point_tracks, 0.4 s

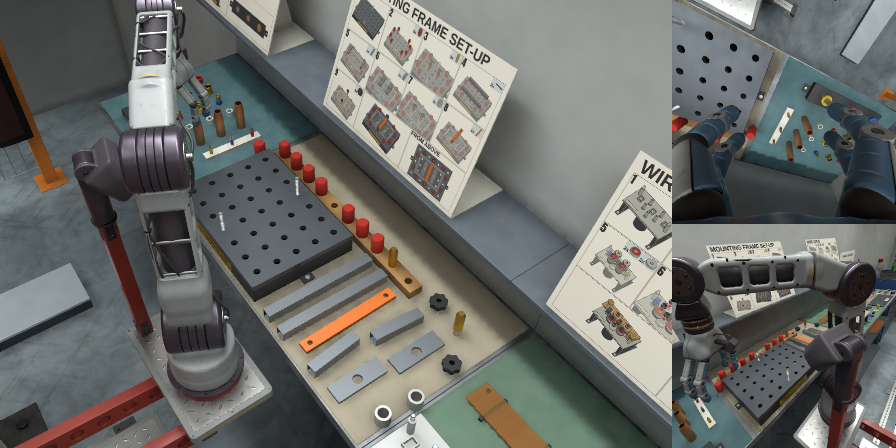R -356 -266 1513, -1 62 78, -88 -38 29, 98, tips 18 -57 147, 18 57 147, -18 57 147, -18 -57 147. Base. Camera 1161, 0 -68 -73
0: (168.9, 63.9, 1.419)
1: (200.0, 115.1, 1.495)
2: (158.0, 97.9, 1.530)
3: (0.018, -0.057, 0.147)
4: (0.018, 0.057, 0.147)
5: (-0.018, 0.057, 0.147)
6: (-0.018, -0.057, 0.147)
base: (0.000, 0.000, 0.000)

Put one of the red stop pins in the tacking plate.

0: (190.6, 72.3, 1.456)
1: (218.6, 117.8, 1.542)
2: (179.7, 106.5, 1.563)
3: (0.018, -0.046, 0.147)
4: (0.018, 0.051, 0.147)
5: (-0.018, 0.051, 0.147)
6: (-0.018, -0.051, 0.147)
